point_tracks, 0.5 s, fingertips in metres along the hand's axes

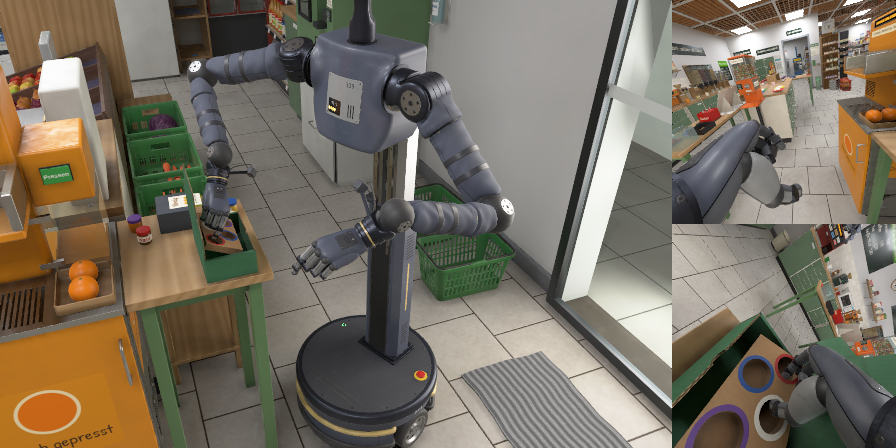R -351 22 1667, -35 85 39, 35 50 -79, 19, tips 15 23 124, 15 68 125, 7 45 63, -10 42 56, -22 42 51. L -58 95 1254, -54 60 59, 70 -7 71, 37, tips 15 -11 125, 15 -83 125, 6 -44 75, -10 -40 67, -22 -39 60. Base. Camera 1017, -1 -84 -54
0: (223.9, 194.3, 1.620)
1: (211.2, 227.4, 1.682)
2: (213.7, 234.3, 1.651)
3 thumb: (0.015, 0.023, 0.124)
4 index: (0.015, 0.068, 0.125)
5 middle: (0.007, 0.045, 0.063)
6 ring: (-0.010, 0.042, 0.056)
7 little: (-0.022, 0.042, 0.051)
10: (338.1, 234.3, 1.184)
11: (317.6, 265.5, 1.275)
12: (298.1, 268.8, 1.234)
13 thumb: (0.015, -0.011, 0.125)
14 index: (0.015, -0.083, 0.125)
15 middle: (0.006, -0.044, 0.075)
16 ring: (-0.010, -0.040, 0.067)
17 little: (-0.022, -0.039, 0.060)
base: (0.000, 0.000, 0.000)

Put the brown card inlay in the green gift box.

0: (225.1, 201.6, 1.632)
1: (213.0, 235.6, 1.688)
2: (214.5, 239.9, 1.669)
3 thumb: (0.015, 0.038, 0.120)
4 index: (0.017, 0.054, 0.122)
6 ring: (-0.010, 0.043, 0.056)
7 little: (-0.021, 0.041, 0.051)
10: (338.2, 234.2, 1.183)
11: (317.6, 265.4, 1.275)
12: (298.2, 268.7, 1.234)
13 thumb: (0.015, -0.010, 0.125)
16 ring: (-0.010, -0.041, 0.066)
17 little: (-0.021, -0.040, 0.059)
